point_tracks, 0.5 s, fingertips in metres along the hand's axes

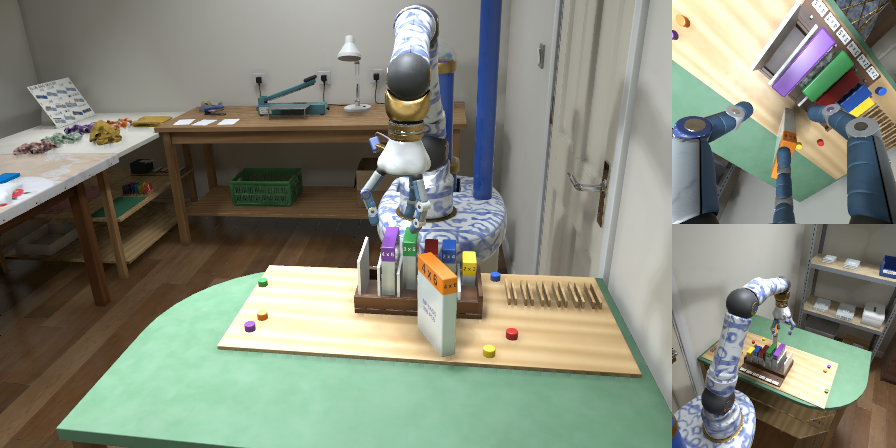R 118 -11 1019, 0 91 40, 100 0 1, 67, tips 0 -47 147, 33 19 147, -34 19 147. Base. Camera 596, -5 -92 -38
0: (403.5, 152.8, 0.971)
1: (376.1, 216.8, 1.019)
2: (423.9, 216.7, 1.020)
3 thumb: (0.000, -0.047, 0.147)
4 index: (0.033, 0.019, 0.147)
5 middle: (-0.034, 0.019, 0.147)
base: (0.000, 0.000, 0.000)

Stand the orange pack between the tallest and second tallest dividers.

0: (422.6, 158.1, 0.927)
1: (400.1, 226.8, 0.970)
2: (440.6, 223.4, 0.978)
3 thumb: (0.000, -0.036, 0.146)
4 index: (0.028, 0.016, 0.146)
5 middle: (-0.028, 0.016, 0.146)
